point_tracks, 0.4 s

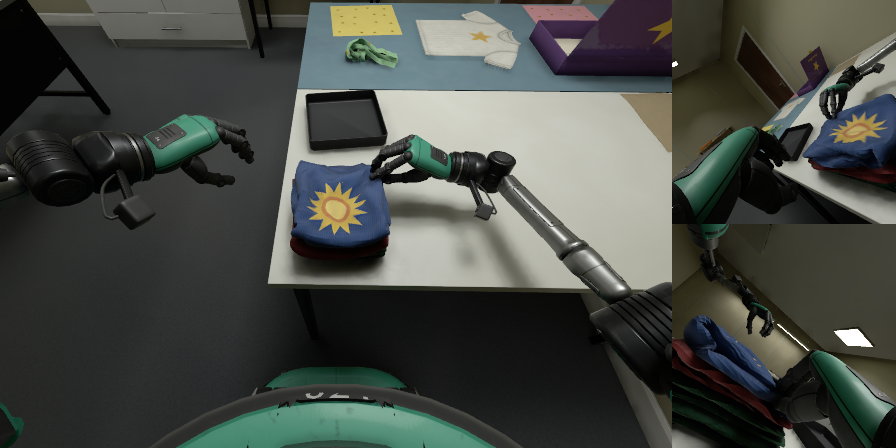R 87 -100 583, -81 21 55, -57 -52 -64, 2, tips 16 37 126, 23 54 127, 3 53 127, -13 47 122, -28 48 109. L -165 -94 472, 29 20 93, -59 80 1, 31, tips 15 -24 124, 21 -70 125, 4 -70 125, -12 -70 121, -28 -72 109. Base. Head 0 51. Camera 1297, 0 -54 -84
0: (436.2, 154.0, 0.517)
1: (380.0, 177.6, 0.590)
2: (374.8, 170.8, 0.576)
3: (0.016, 0.037, 0.126)
4: (0.023, 0.054, 0.127)
5: (0.003, 0.053, 0.127)
6: (-0.013, 0.047, 0.122)
7: (-0.028, 0.048, 0.109)
10: (176.7, 129.5, 0.360)
11: (226.5, 178.8, 0.472)
12: (244.7, 154.0, 0.472)
13: (0.015, -0.024, 0.124)
14: (0.021, -0.070, 0.125)
15: (0.004, -0.070, 0.125)
16: (-0.012, -0.070, 0.121)
17: (-0.028, -0.072, 0.109)
base: (0.000, 0.000, 0.000)
head: (0.001, 0.892)

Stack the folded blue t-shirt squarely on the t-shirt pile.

0: (437.9, 154.7, 0.519)
1: (385.1, 182.7, 0.602)
2: (372.8, 166.4, 0.568)
3: (0.015, 0.019, 0.124)
4: (0.022, 0.073, 0.126)
5: (0.004, 0.073, 0.127)
6: (-0.014, 0.074, 0.123)
7: (-0.028, 0.074, 0.110)
10: (176.7, 129.5, 0.360)
11: (226.5, 178.8, 0.473)
12: (244.7, 154.0, 0.472)
13: (0.015, -0.023, 0.124)
head: (0.001, 0.891)
